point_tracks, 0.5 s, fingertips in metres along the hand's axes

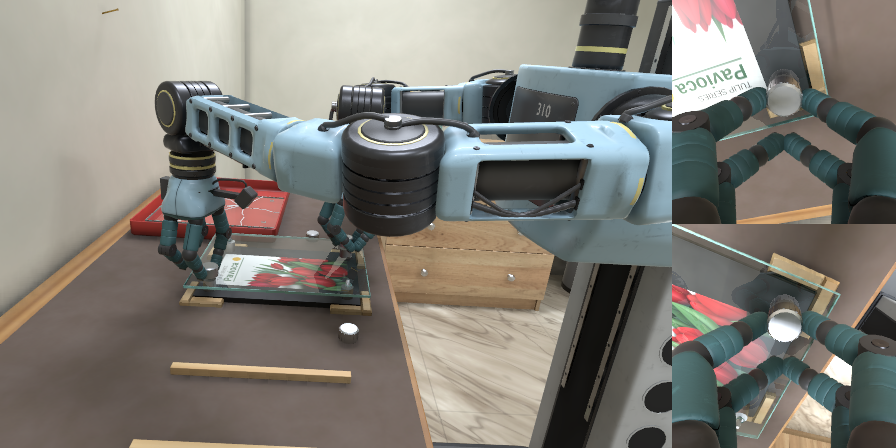R 24 30 788, -6 93 35, 92 -8 38, 18, tips 19 -16 130, 19 18 131, -19 5 127, -19 -7 127. L -200 58 672, -6 94 35, -30 32 -90, 19, tips 18 18 130, 19 -18 131, -19 -6 126, -19 6 126. Base. Camera 1118, 7 -93 -35
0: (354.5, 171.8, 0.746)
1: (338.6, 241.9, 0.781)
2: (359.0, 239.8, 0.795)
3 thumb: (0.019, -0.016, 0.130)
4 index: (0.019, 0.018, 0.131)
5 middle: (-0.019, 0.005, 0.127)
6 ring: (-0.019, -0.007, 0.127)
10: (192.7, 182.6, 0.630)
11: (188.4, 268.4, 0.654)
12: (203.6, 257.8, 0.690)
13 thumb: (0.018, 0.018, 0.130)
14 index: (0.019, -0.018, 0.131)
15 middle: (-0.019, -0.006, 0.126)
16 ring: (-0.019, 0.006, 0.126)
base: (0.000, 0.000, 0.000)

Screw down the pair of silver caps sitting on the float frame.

0: (341.9, 169.8, 0.750)
1: (332.3, 236.3, 0.800)
2: (341.5, 240.9, 0.784)
3 thumb: (0.018, -0.008, 0.128)
4 index: (0.019, 0.003, 0.126)
5 middle: (-0.019, 0.002, 0.126)
6 ring: (-0.019, -0.004, 0.126)
10: (208.7, 180.5, 0.643)
11: (202.5, 259.0, 0.684)
12: (219.1, 259.9, 0.685)
13 thumb: (0.018, 0.006, 0.126)
14 index: (0.019, 0.002, 0.123)
15 middle: (-0.019, 0.001, 0.123)
16 ring: (-0.019, 0.000, 0.123)
